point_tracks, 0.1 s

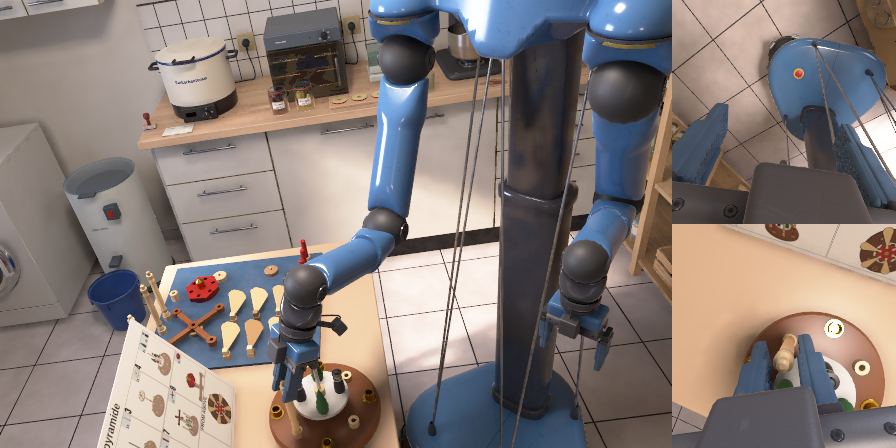R -97 312 1055, -19 91 35, -59 -40 70, 26. L 458 245 1086, 13 81 57, -75 -29 59, 94. Base. Camera 1008, -14 -81 -57
0: (294.5, 334.5, 1.012)
1: (290.3, 395.7, 1.039)
2: (277.6, 381.1, 1.071)
10: (577.7, 304.1, 1.017)
11: (542.3, 336.9, 1.120)
12: (601.0, 362.0, 1.052)
base: (0.000, 0.000, 0.000)

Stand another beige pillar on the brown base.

0: (295.0, 330.6, 1.009)
1: (290.8, 392.0, 1.036)
2: (278.0, 377.5, 1.068)
10: (577.5, 304.1, 1.017)
11: (542.1, 336.9, 1.120)
12: (600.9, 362.0, 1.052)
